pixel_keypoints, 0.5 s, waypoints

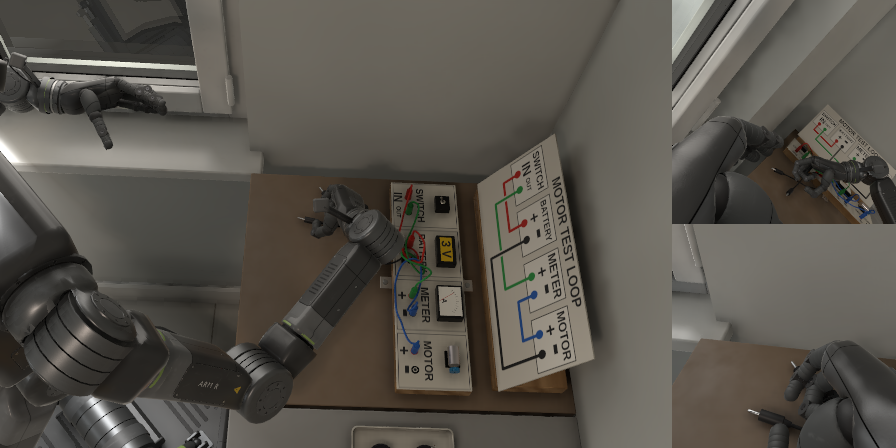R -37 -12 1363, -58 31 75, 21 -84 50, 12, tips 18 28 106, 17 66 108, 7 43 74, -10 40 66, -22 40 59. L -355 -177 1254, 71 68 -18, -69 64 -35, 96, tips 15 12 123, 21 -106 124, 4 -106 125, -13 -107 122, -28 -104 102. Base. Camera 1202, 6 -50 -86

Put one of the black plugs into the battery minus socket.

R511466527473509525478485527i500500500m500500500r500500499l500500500 L254283500
